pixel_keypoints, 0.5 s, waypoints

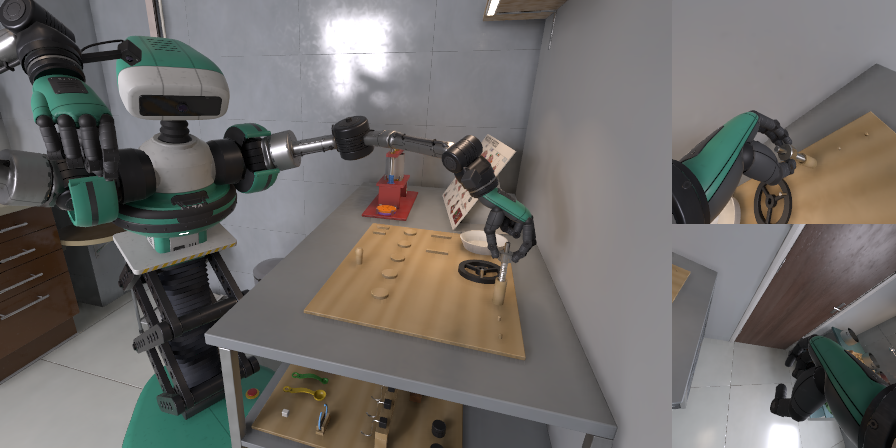R -302 -55 493, 4 95 31, 68 20 -70, 17, tips 17 24 106, 17 70 108, 6 43 74, -10 40 66, -21 39 59. L 346 60 768, 1 94 34, -95 -10 30, 21, tips 15 -30 124, 24 -65 125, 7 -65 125, -10 -43 56, -22 -42 51. Base. Camera 447, 0 -94 -35

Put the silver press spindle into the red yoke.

R248291500266433503274439497i500499500m500500500l500500500 L607371448595463445608464457t501482495i499508498m500509496r499500500l500500500 B500500500
